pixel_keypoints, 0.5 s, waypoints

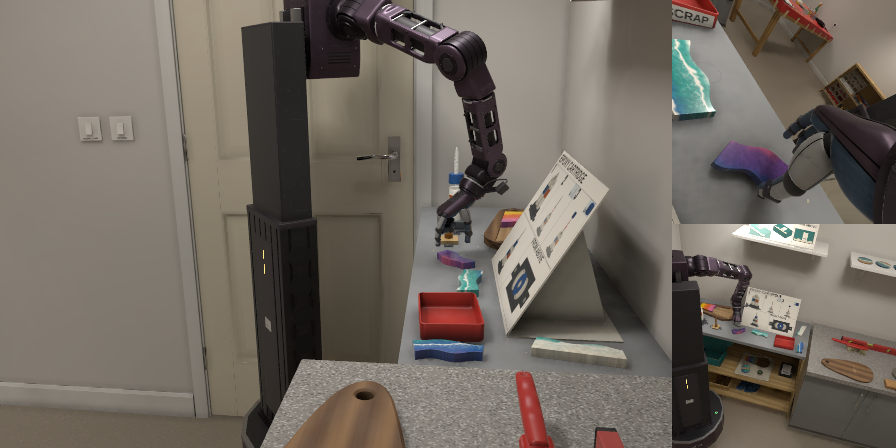R 276 38 1471, 3 97 25, -97 10 -24, 42, tips 12 2 105, 13 76 106, 6 36 62, -8 33 55, -18 33 50. Base. Camera 1330, -3 -97 -26

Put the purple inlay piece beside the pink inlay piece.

R615473507625544506604548507t500506500i500496500m500500500r500500500l500500500 B500500500
